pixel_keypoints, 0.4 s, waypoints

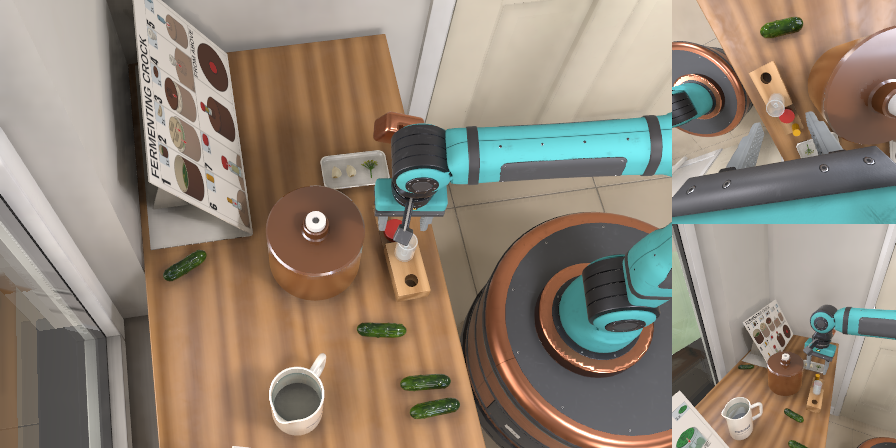R 114 -2 1387, -4 41 91, -100 0 -4, 60. Camera 2224, 4 -42 -91

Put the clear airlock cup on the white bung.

R579479555593523550548523551
